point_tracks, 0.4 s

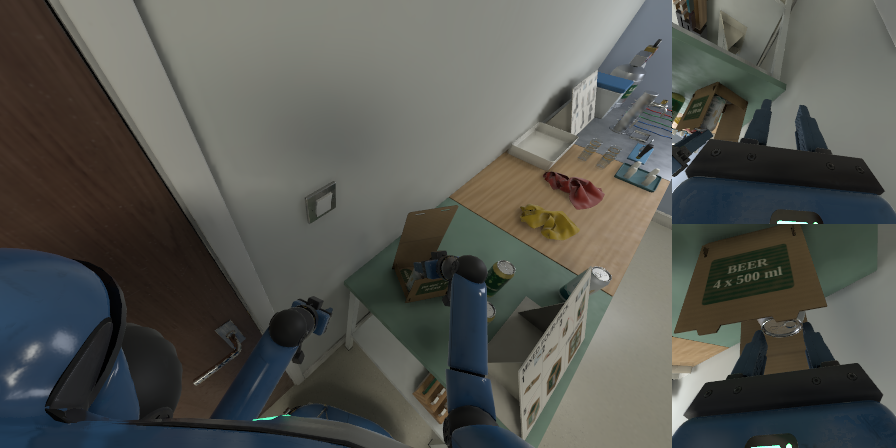R 288 132 849, -12 9 99, -98 15 -13, 51. L -41 243 753, 25 14 96, -90 -33 28, 36. Base. Camera 918, 0 -65 -76
0: (444.9, 266.8, 0.731)
1: (435.5, 262.3, 0.854)
2: (414.7, 266.2, 0.845)
10: (305.5, 317.3, 0.638)
11: (311.9, 304.7, 0.761)
12: (329.3, 313.0, 0.745)
base: (0.000, 0.000, 0.000)

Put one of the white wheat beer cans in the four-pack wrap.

0: (445.0, 266.7, 0.730)
1: (437.7, 261.7, 0.854)
2: (412.5, 266.4, 0.843)
10: (305.5, 317.5, 0.638)
11: (311.9, 304.9, 0.760)
12: (329.3, 313.1, 0.745)
